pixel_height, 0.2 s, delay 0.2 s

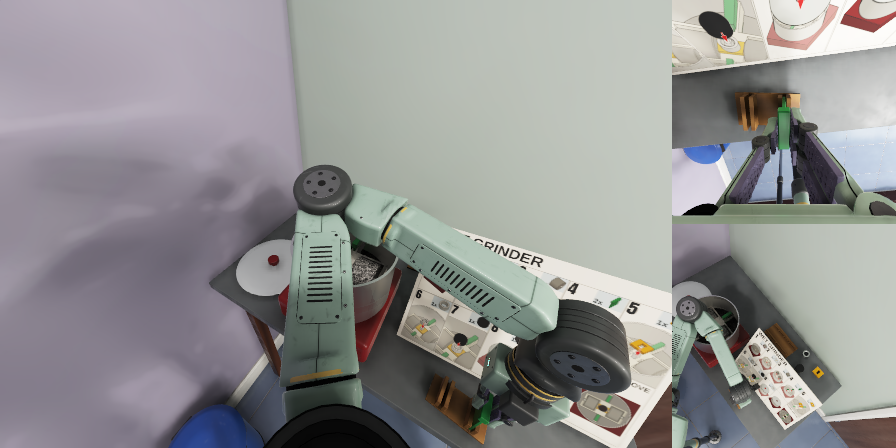R 270 503 113, 0 100 0, 79 0 -61, 13. Base. Camera 581, 0 62 78, 100 0 0

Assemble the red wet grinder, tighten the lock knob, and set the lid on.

R496390141500500500487
